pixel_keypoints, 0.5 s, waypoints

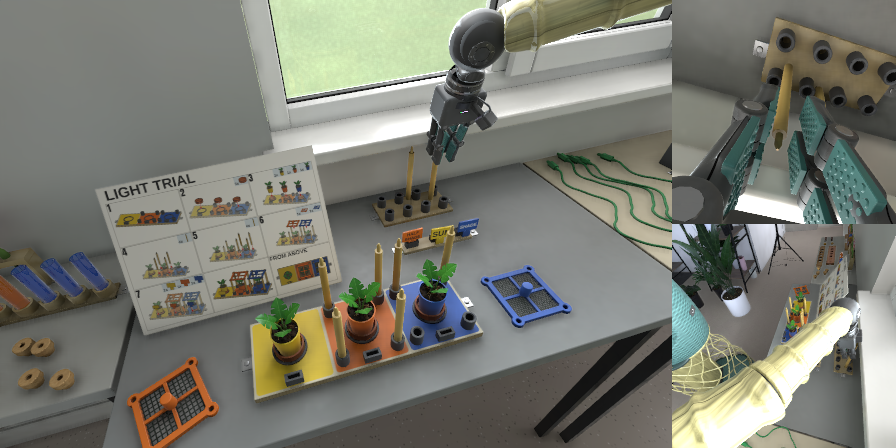R 229 -161 707, 2 56 83, -97 22 -13, 20. Base. Camera 517, -8 -75 -66

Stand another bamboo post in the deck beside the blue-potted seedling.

R619316500608387498599390502 B500500500
